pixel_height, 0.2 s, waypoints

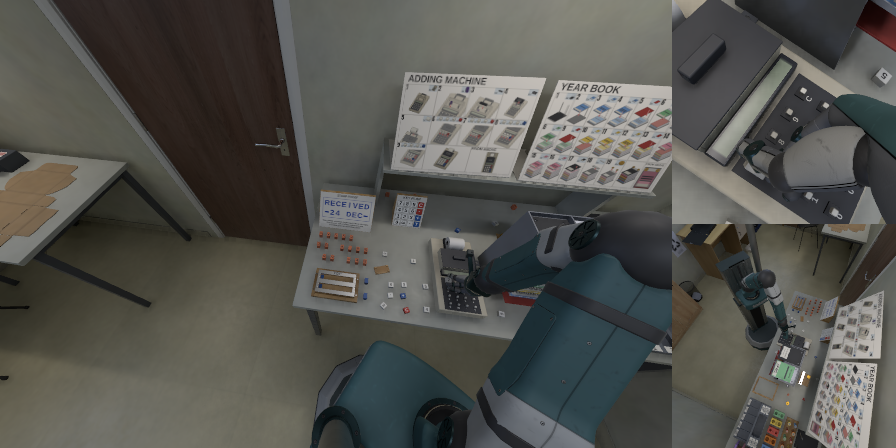R 411 793 301, -48 82 31, 85 53 -8, 0, tips 53 49 116, 20 48 121, 6 38 106. Base. Camera 851, 0 81 59, 100 0 0

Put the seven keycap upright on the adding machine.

R448285057499495499500t499501500i500499500m500500500 B500500500
